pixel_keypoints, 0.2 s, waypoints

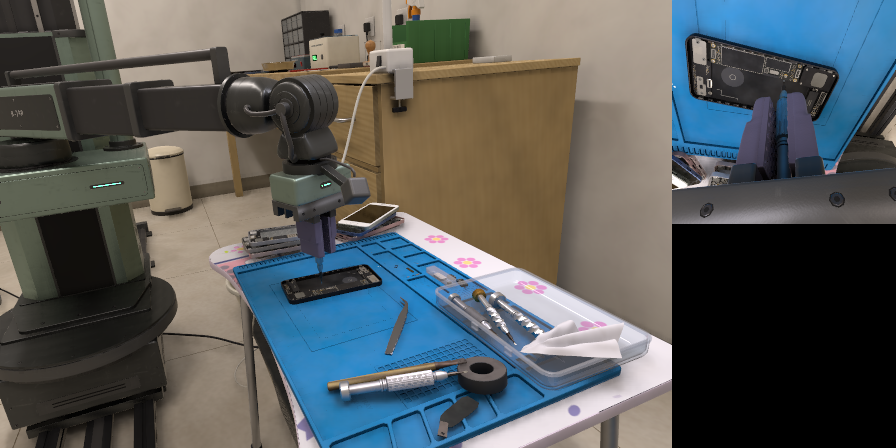R -25 27 615, 8 94 34, -72 29 -63, 10. Camera 303, -7 -94 -33

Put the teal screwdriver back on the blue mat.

R471405423495531445481538465
